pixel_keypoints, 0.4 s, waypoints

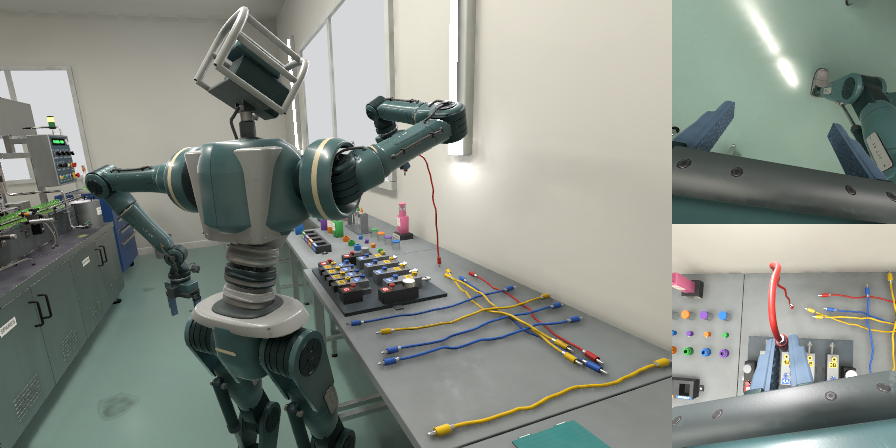R 228 -195 1212, 47 77 43, 52 16 -84, 12. L -505 305 1228, 7 97 22, 88 4 -47, 110. Base. Camera 1332, -6 -97 -22

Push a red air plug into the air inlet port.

R519426510533465517537466528 L345583500 B500500500
